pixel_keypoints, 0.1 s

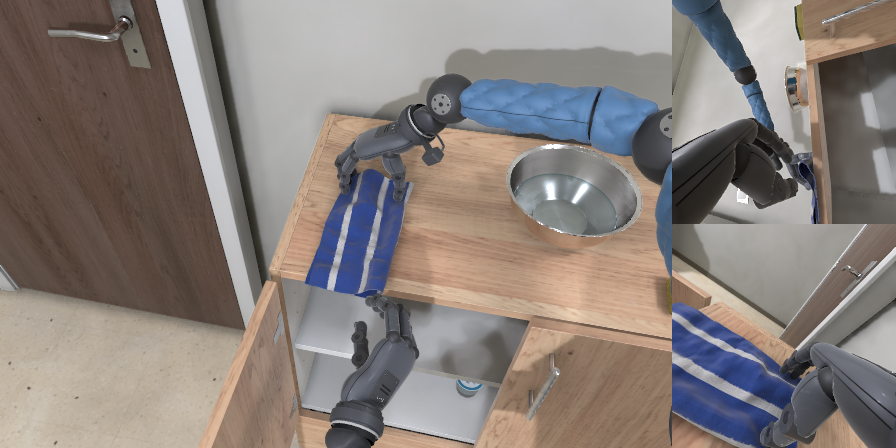R 62 -62 976, -1 69 72, -95 -23 20, 75, tips 16 0 124, 28 91 125, 6 93 124, -17 91 121. L 51 137 786, -23 -54 81, -78 60 18, 21, tips 17 -28 123, 25 -65 124, 6 -66 124, -14 -66 121. Camera 1513, -2 -66 -75

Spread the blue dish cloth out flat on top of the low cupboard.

R542367504551454508523445498t502535497i499483499m500488500r500497500 L563744500523658501548630500t500501501i500500500m500500500r500500500
